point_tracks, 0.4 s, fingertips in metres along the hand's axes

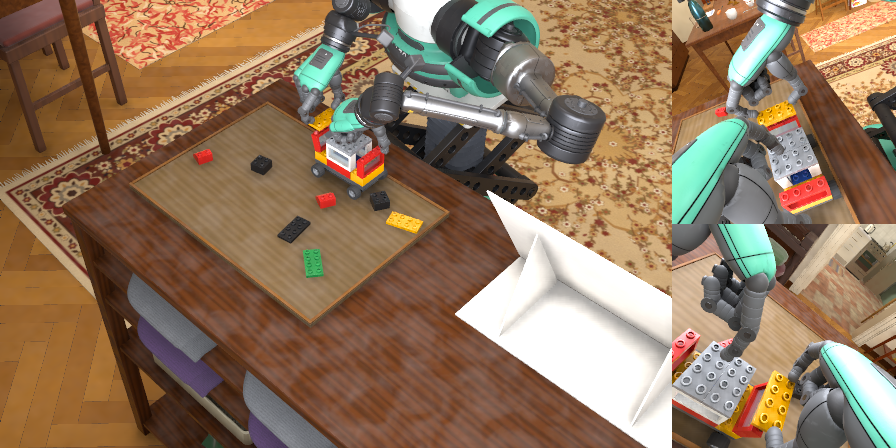R -26 -212 1673, 1 75 67, -67 50 -55, 35, tips 15 12 111, 15 79 110, 7 45 62, -10 43 56, -22 42 51. L 56 -160 1599, 22 53 82, 76 43 -48, 48, tips 15 -4 124, 15 -90 125, 6 -43 75, -10 -40 66, -21 -39 60. Base. Camera 1969, -1 -71 -70
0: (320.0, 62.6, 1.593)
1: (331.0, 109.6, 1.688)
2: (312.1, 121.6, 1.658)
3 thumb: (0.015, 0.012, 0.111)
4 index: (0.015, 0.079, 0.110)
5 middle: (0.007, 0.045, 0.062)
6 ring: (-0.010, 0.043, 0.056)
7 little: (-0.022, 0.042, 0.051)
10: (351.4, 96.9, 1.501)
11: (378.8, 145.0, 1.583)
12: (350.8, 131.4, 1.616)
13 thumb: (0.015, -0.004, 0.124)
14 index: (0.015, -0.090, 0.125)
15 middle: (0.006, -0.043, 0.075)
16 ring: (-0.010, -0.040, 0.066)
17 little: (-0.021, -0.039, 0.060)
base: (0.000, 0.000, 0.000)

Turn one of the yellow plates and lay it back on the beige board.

0: (322.5, 66.0, 1.590)
1: (332.2, 114.6, 1.680)
2: (318.3, 123.5, 1.659)
3 thumb: (0.016, 0.022, 0.110)
4 index: (0.016, 0.070, 0.107)
10: (356.6, 99.2, 1.497)
11: (383.9, 147.3, 1.579)
12: (355.8, 133.6, 1.612)
13 thumb: (0.016, -0.003, 0.125)
17 little: (-0.021, -0.040, 0.060)
